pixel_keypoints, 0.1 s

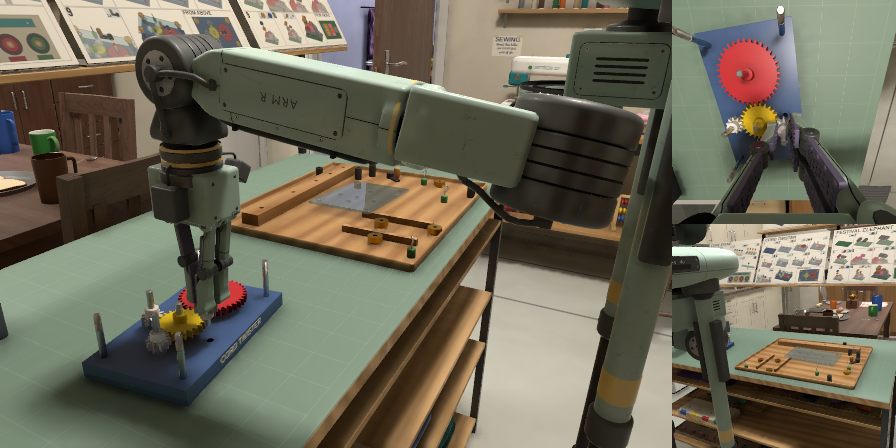R -154 76 613, -1 93 37, 88 19 -45, 15. Base. Camera 384, 0 -93 -36

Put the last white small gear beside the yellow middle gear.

R360453503360594501378603505 B500500500
